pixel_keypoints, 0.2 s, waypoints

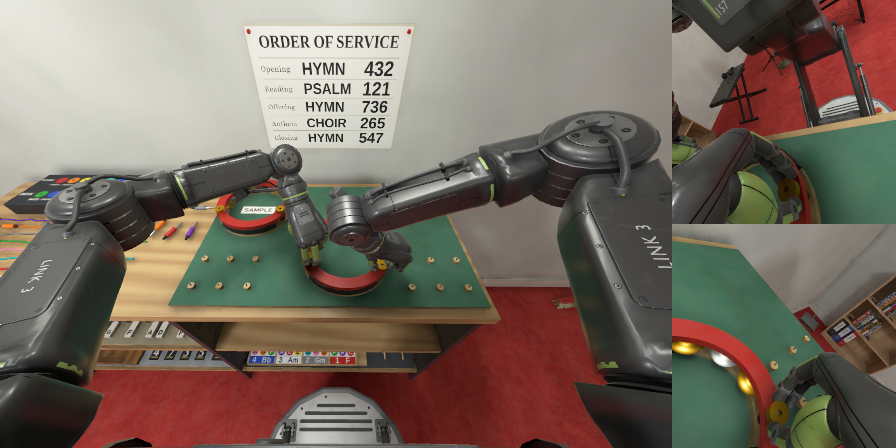R 110 95 530, -1 69 72, 94 -24 24, 18, tips 14 29 124, 24 63 126, 6 62 124, -10 43 56, -22 42 51. L -73 77 547, 0 70 71, -50 -62 61, 18, tips 16 -30 124, 24 -62 125, 6 -64 124, -10 -43 56, -22 -42 51. Base. Head 0 46. Camera 517, 0 -70 -72

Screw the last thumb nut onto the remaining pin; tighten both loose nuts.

R555506505541560504550556498t501503499i500499499r500500500l501499500 L465493496467540489472551505t499498499i499501500m500501499r500501500l501501500 B500500500
